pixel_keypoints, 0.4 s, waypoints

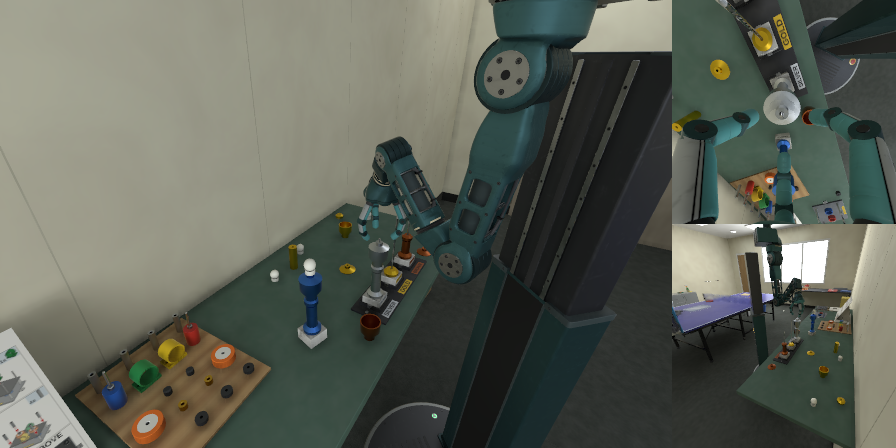R 118 19 876, -1 89 46, 9 46 -89, 68, tips 0 -42 153, 37 21 152, -36 21 153. Base. Camera 697, 1 -88 -47

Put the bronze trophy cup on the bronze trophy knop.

R535467425531515442532546429t500500500i500500500m500500500 B500500500
